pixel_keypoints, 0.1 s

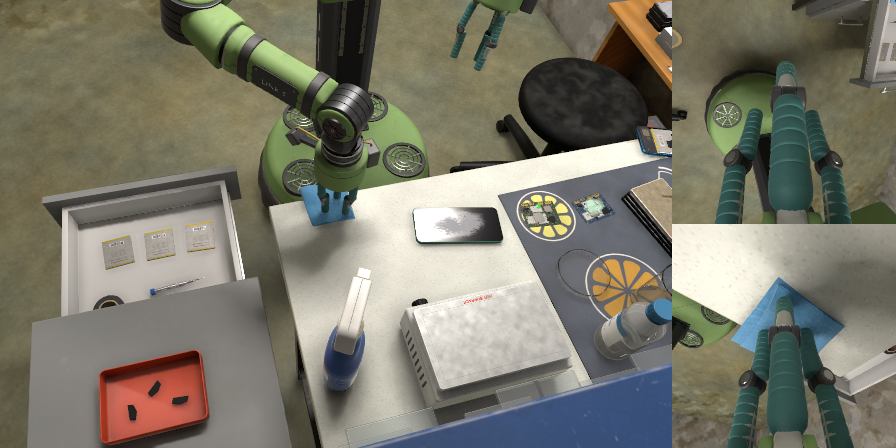R 1 -38 925, -6 51 86, -10 85 -51, 28. L 244 -302 938, -26 77 58, -64 30 -70, 46. Camera 1051, 5 -51 -86

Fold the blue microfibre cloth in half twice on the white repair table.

R504394483501441485498475485 L663149500
